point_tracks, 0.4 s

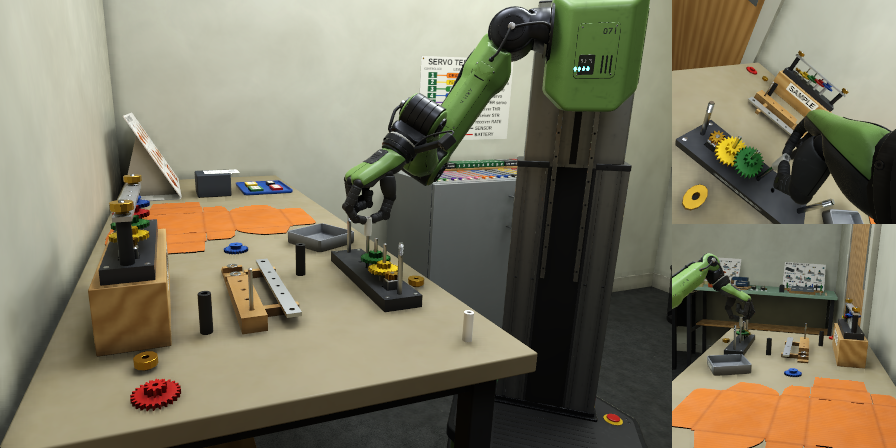R 54 3 869, -8 97 23, -90 3 -44, 1, tips 17 35 106, 19 57 108, 7 44 63, -10 42 56. Base. Camera 312, 0 -97 -24
0: (371.9, 156.8, 0.842)
1: (370.5, 224.3, 0.874)
2: (360.2, 224.6, 0.865)
3: (0.017, 0.035, 0.106)
4: (0.019, 0.057, 0.108)
5: (0.007, 0.044, 0.063)
6: (-0.010, 0.042, 0.056)
base: (0.000, 0.000, 0.000)

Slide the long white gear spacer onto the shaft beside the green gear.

0: (371.7, 165.1, 0.846)
1: (370.1, 232.0, 0.878)
2: (360.3, 232.5, 0.868)
3: (0.018, 0.039, 0.103)
4: (0.019, 0.052, 0.105)
